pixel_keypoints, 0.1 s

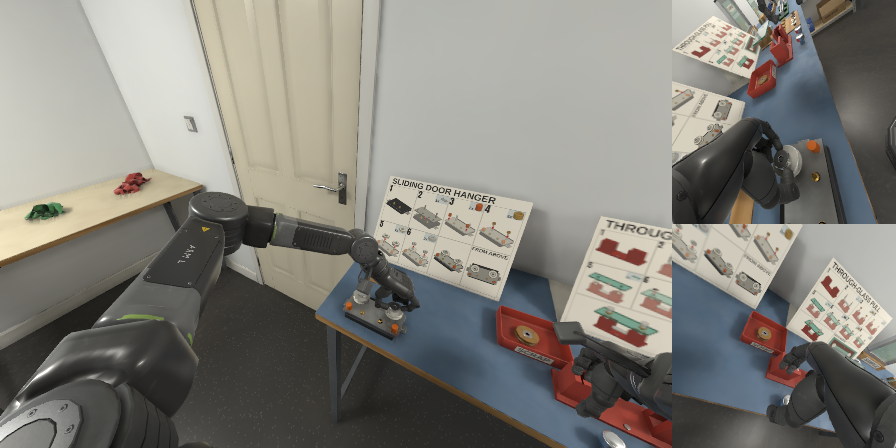R 410 273 384, 0 84 54, 68 -40 62, 56, tips 15 11 124, 24 82 125, 6 82 125, -10 40 66, -21 39 59. L 156 231 628, 0 84 55, -99 -9 14, 17, tips 18 -25 106, 17 -69 108, 6 -45 65, -10 -42 57, -22 -41 52. Base. Camera 578, -1 -84 -54

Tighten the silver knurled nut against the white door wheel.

R796686501745778496746716504i500500500m500500500r500500500l500501499 L563579500552627494562626505t499494499i501507498m500501505r500501505l501501504 B500500500
